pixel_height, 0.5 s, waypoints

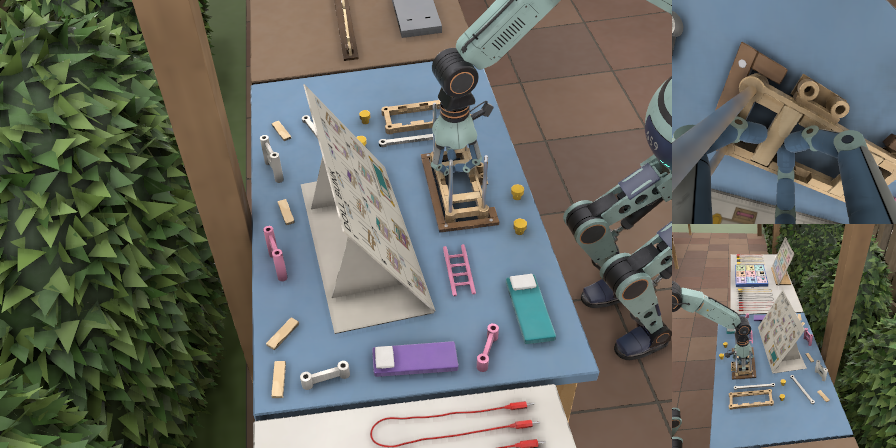R 148 1141 1263, 1 100 0, 8 0 -100, 14, tips 0 -27 133, 7 6 133, -7 6 134. Base. Camera 1164, -7 71 70, 100 10 0

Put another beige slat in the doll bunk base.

R454161043500500499525t500489509i518510499m482509499 B500500500
